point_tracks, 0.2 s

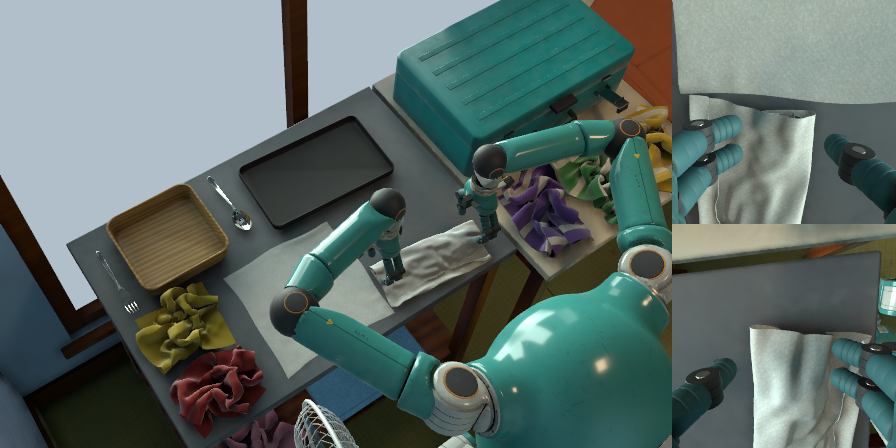R 317 -2 1925, -1 55 84, 52 72 -46, 67, tips 0 -43 146, 12 42 147, -12 41 147. L 100 91 1864, -1 54 84, -51 -72 46, 58, tips 0 37 146, 12 -37 146, -12 -37 147. Base. Camera 2466, 2 -52 -85
0: (480.5, 192.4, 1.825)
1: (461.3, 208.9, 1.945)
2: (483.6, 236.0, 1.905)
3: (0.000, -0.043, 0.146)
4: (0.012, 0.042, 0.147)
5: (-0.012, 0.041, 0.147)
10: (383.2, 235.1, 1.763)
11: (370.5, 250.7, 1.881)
12: (389.2, 276.6, 1.846)
13: (0.000, 0.037, 0.146)
14: (0.012, -0.037, 0.146)
15: (-0.012, -0.037, 0.147)
base: (0.000, 0.000, 0.000)

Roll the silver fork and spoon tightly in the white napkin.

0: (481.0, 195.9, 1.831)
1: (461.7, 212.0, 1.952)
2: (484.3, 239.4, 1.911)
5: (-0.012, 0.042, 0.147)
10: (383.2, 237.2, 1.772)
11: (370.7, 252.7, 1.891)
12: (389.1, 278.2, 1.856)
13: (0.000, 0.038, 0.145)
14: (0.012, -0.036, 0.146)
